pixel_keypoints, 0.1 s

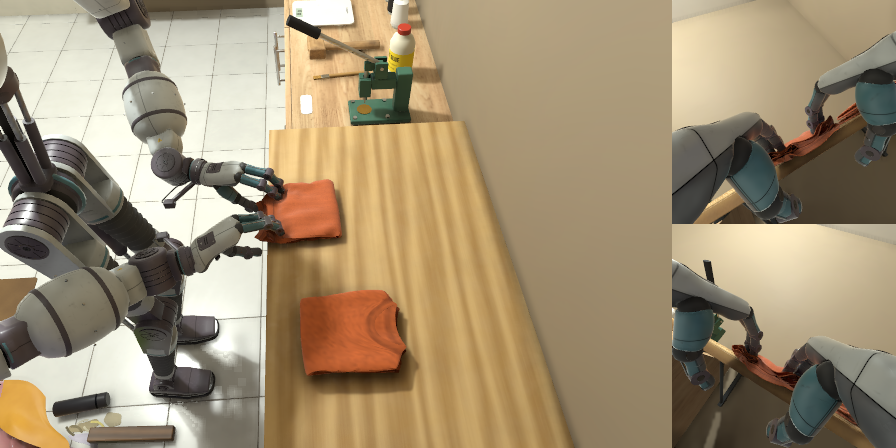R -164 35 1144, 74 12 66, 57 -64 -52, 72, tips 21 12 153, 30 104 154, 5 105 155. L -170 -57 1214, 78 52 35, -58 40 71, 72, tips 21 -12 154, 29 -105 155, 6 -105 155. Base. Camera 922, 0 -60 -80

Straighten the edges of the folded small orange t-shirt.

R380513500t500500500i499500500m500500500 L386424499420475497436453502t500500500i500501499m500500500 B500500500
